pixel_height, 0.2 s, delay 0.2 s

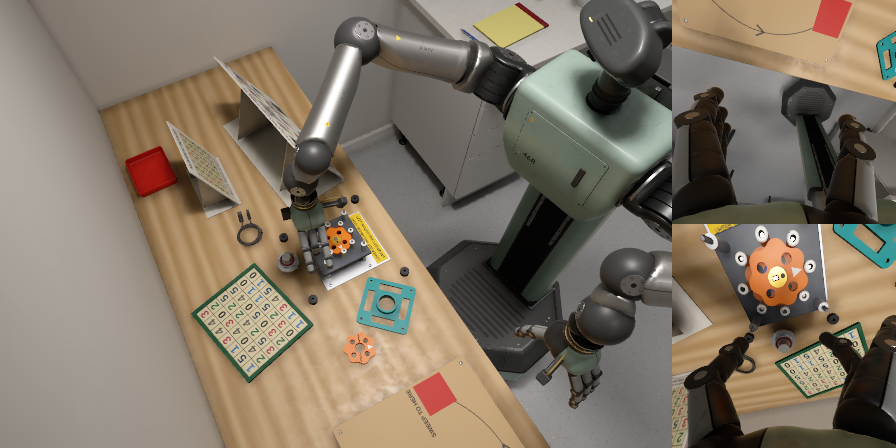R -103 1075 616, 1 100 -1, 27 -1 -96, 83, tips 0 -51 145, 23 103 129, 0 49 146, -23 102 129. L 368 945 256, 0 100 0, -60 0 80, 126, tips 0 76 145, 23 -74 147, 0 -74 147, -23 -74 147. Base. Camera 1222, -3 86 51, 100 4 0

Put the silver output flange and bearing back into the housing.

R284248100501476501499t500500500i500500500m500500500r500500500 L550361276500500500500 B500500500
